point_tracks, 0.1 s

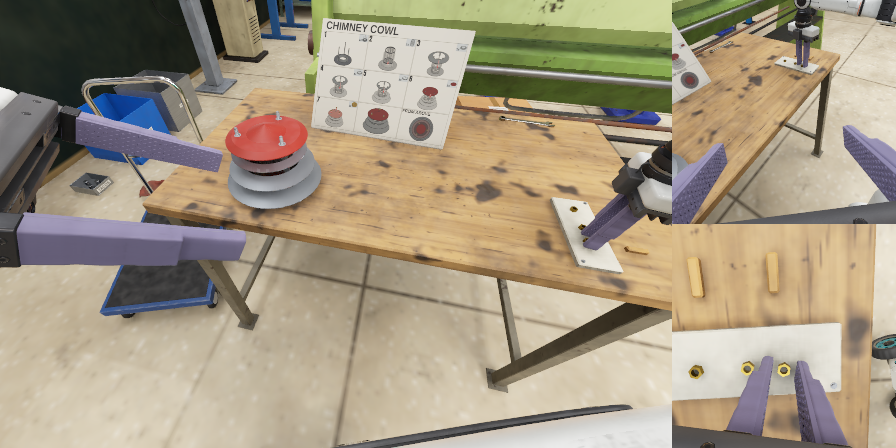R 534 28 564, 0 65 76, -42 69 -59, 25. L -114 -28 258, 79 10 60, 41 64 -65, 128. Base. Camera 476, 0 -65 -76
0: (640.6, 194.4, 0.473)
1: (589.8, 229.0, 0.578)
2: (592.9, 244.4, 0.551)
10: (30.0, 164.5, 0.186)
11: (226.7, 248.4, 0.210)
12: (207.3, 156.3, 0.306)
base: (0.000, 0.000, 0.000)

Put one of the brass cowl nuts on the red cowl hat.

0: (639.8, 195.0, 0.474)
1: (589.3, 229.3, 0.579)
2: (592.3, 244.8, 0.552)
10: (29.9, 164.6, 0.186)
11: (226.7, 248.4, 0.210)
12: (207.3, 156.4, 0.306)
